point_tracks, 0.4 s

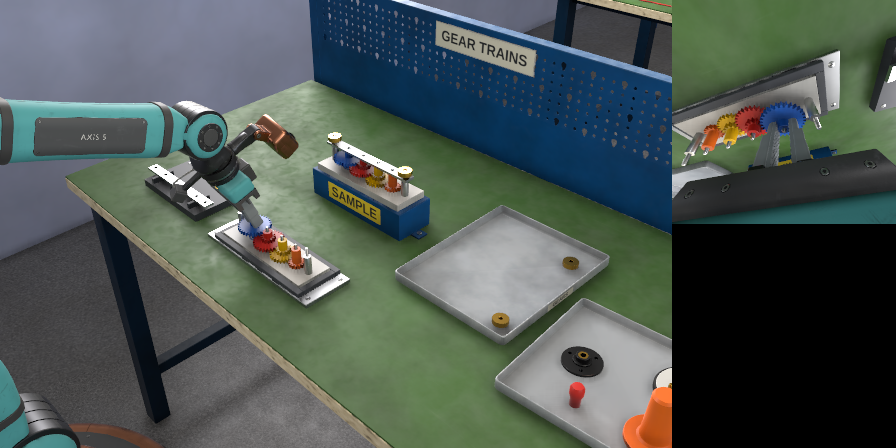R -154 -12 1393, 35 63 69, -57 -44 69, 15. Camera 834, -5 -83 -56
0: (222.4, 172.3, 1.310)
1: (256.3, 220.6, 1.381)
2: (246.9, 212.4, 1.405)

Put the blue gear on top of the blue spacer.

0: (222.7, 175.2, 1.314)
1: (254.6, 221.5, 1.390)
2: (249.2, 216.8, 1.404)
